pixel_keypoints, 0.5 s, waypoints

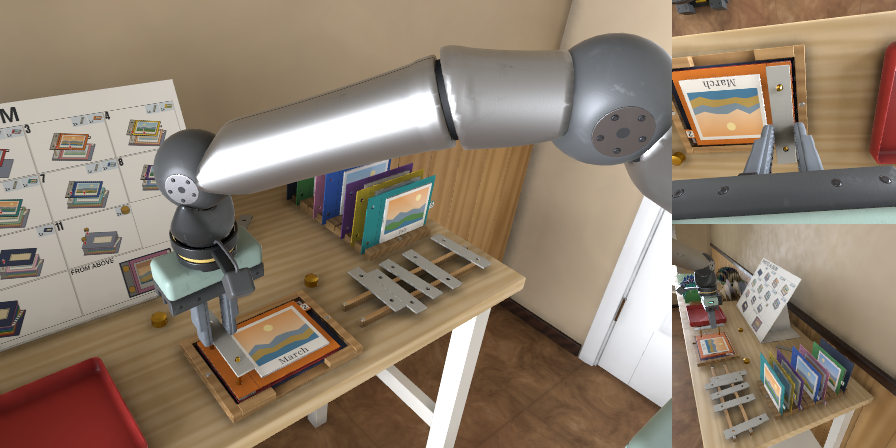R -143 125 663, -4 80 61, -80 34 -50, 21. Camera 536, 6 -84 -53

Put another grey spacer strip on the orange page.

R371550508394652505367671509
